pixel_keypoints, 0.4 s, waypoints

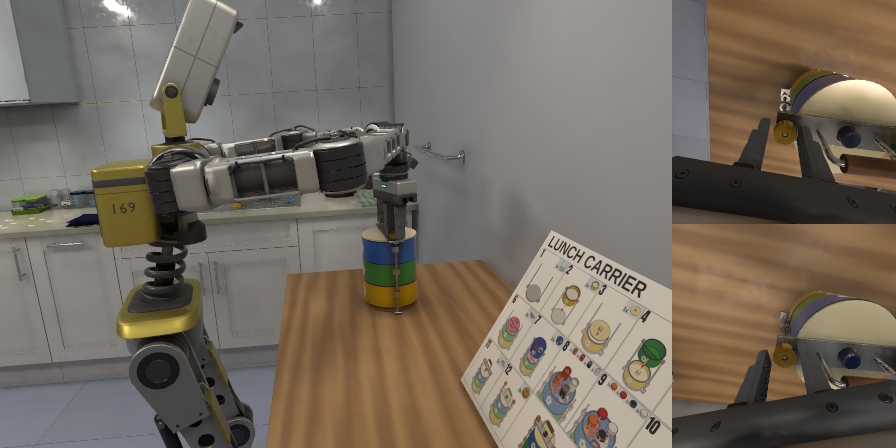R 134 17 1076, 6 97 24, -42 -19 89, 33. L 119 -19 1227, 6 97 24, 1 24 -97, 33. Base. Camera 481, -6 -97 -24

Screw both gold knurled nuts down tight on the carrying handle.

R556431500569510516547510484 L543418500553488508536486492 B500500500
